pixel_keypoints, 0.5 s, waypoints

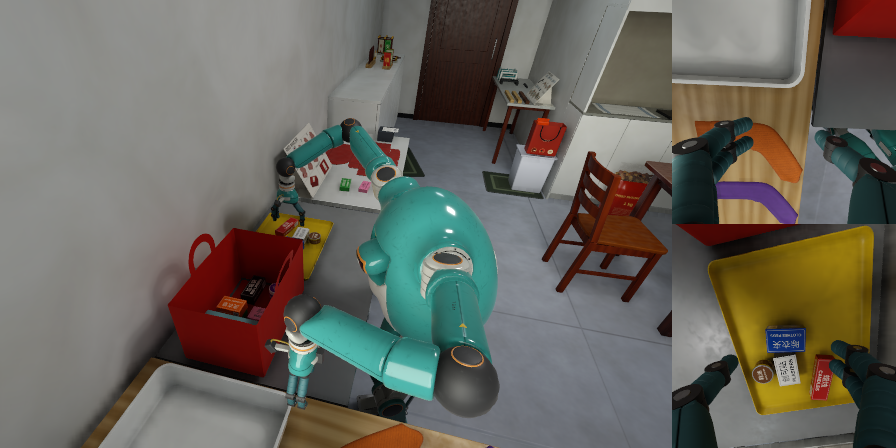R -192 -18 1446, -2 82 56, -93 -23 29, 101, tips 0 -60 146, 12 59 147, -12 59 147. L -70 362 802, -3 82 57, 25 -55 80, 68, tips 0 43 146, 12 -42 147, -12 -42 147. Base. Camera 986, 3 -82 -57

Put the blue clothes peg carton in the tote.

R456484558471524554443513556t500500500i500500500m500500500 L467687500474709503461765496t500501500i500500500 B500500500
